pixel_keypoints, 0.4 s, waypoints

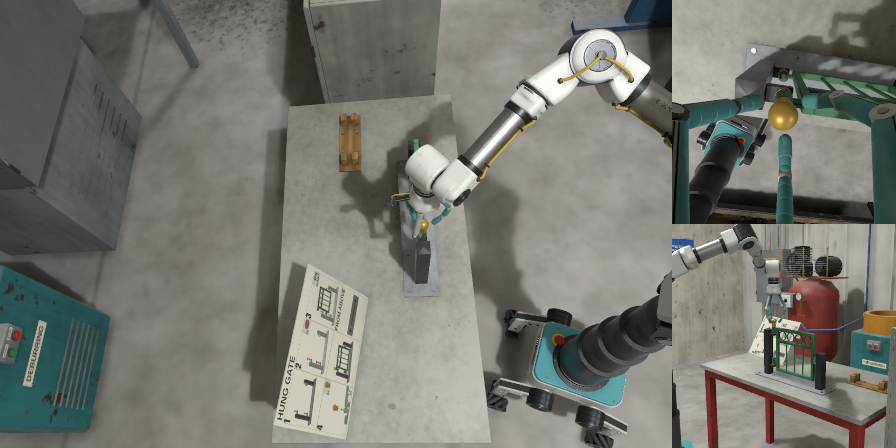R 231 0 1334, 12 41 90, 36 -86 35, 46, tips 0 -31 199, 25 13 199, -24 16 199. Base. Camera 1554, -13 -41 -90

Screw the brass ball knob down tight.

R592462480584512481588473485t500501500i501502500m499500500 B500501500
